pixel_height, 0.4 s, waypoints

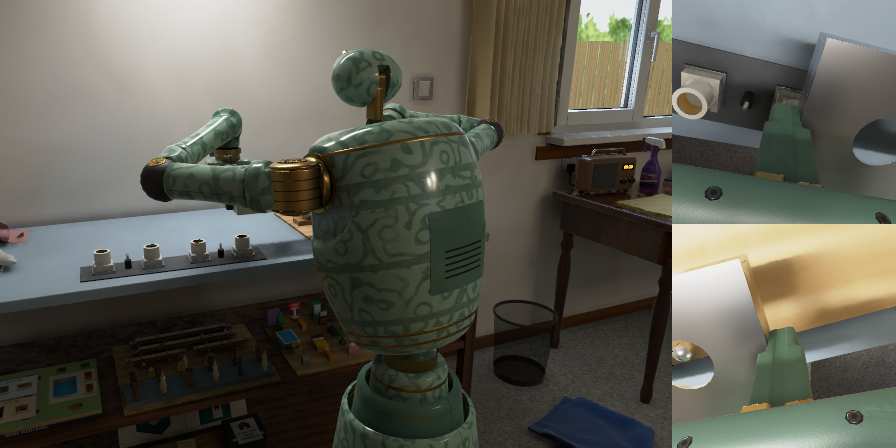R 165 390 1684, 1 100 1, 93 -1 38, 0. L -279 390 1503, -1 100 0, 92 1 39, 0. Base. Camera 522, 0 28 96, 100 -1 0

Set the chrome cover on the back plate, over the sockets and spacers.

R360194131498496502500 L194208131500497499500 B500500500
